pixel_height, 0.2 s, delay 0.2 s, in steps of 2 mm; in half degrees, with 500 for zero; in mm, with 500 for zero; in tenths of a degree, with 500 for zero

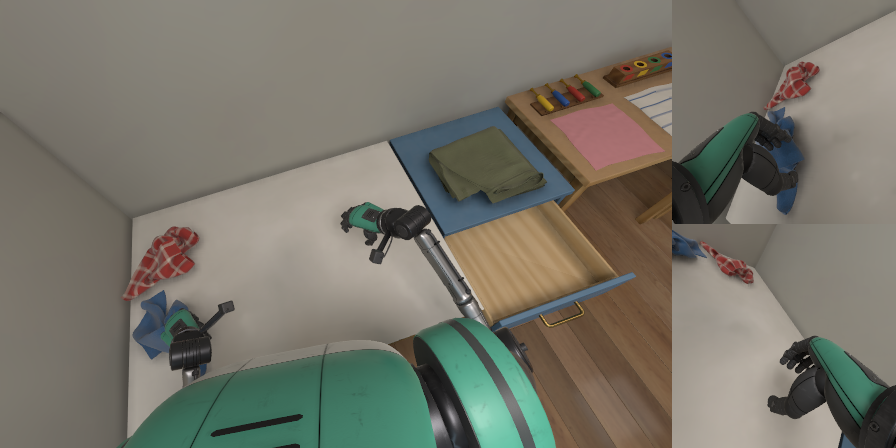R -9 763 420, -14 98 11, -78 -18 60, 52, tips 15 13 124, 21 80 125, 4 80 125, -13 80 122, -28 83 110. L -421 799 188, -8 99 7, 79 11 -60, 46, tips 13 -15 124, 24 -76 130, 2 -77 127, -13 -78 122, -29 -77 111. Base. Camera 1714, -8 86 51, 100 9 0

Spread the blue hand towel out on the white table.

R357234475500500500499t500500500i500500500m500500500r500500500l500500500 L194338451497476496513t501506500i498492496m501494498r500494499l502493499 B500500500
